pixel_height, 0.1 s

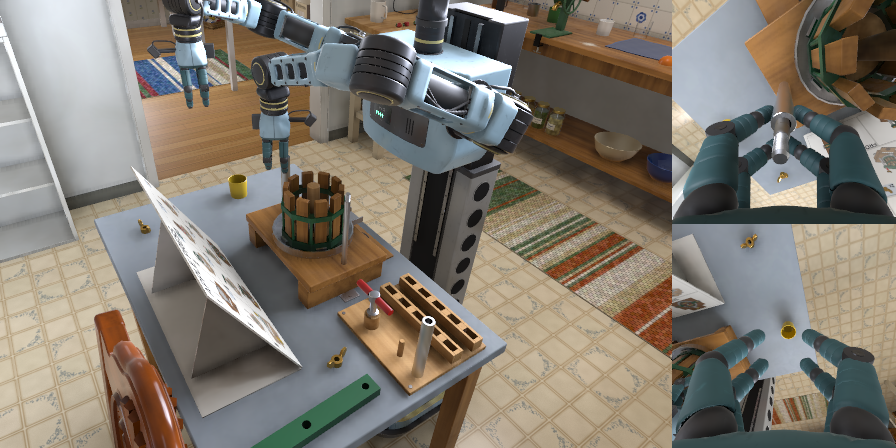R -320 443 1111, 0 100 0, -32 0 95, 38, tips 19 -27 131, 19 27 131, -19 26 131, -19 -26 131. L -118 548 982, 0 100 2, 7 2 -100, 15, tips 19 15 131, 19 -16 131, -19 -6 128, -19 5 128. Base. Camera 734, 2 59 81, 100 -4 0

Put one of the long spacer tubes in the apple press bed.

R196096291500500500499t500500500i500500500m500500500r500500500 L276164184500500500485t500497498i500507497m500503498r500497499 B500500500
